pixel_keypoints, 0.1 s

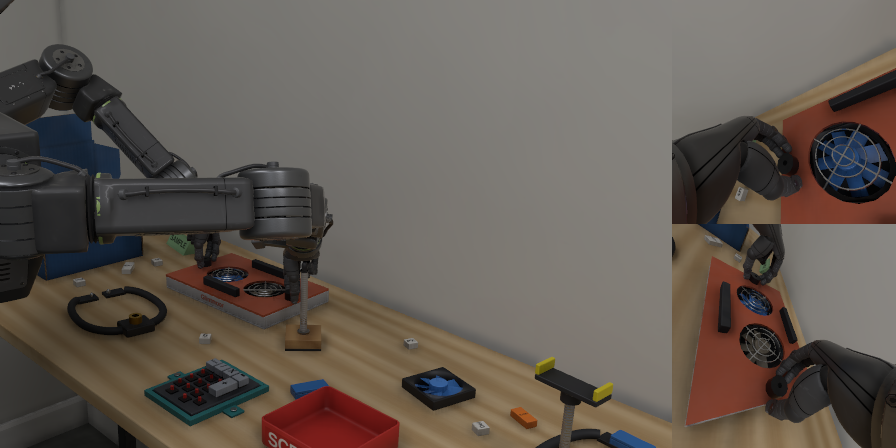R -77 124 1501, -2 95 30, -11 -30 95, 31, tips 12 17 105, 20 61 106, 5 60 106, -8 33 51, -18 33 45. L -258 70 1645, -3 95 31, -28 29 -92, 31, tips 12 -18 104, 20 -61 106, 5 -62 105, -9 -35 50, -18 -34 46. Base. Camera 629, 3 -95 -31

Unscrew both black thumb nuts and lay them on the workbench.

R457506500450608499461591501t500500499i500500500m501500500r500501503l500499504 L368464501358555505379547497t500500500i500501499m500501500r500502503l500500503 B500500500
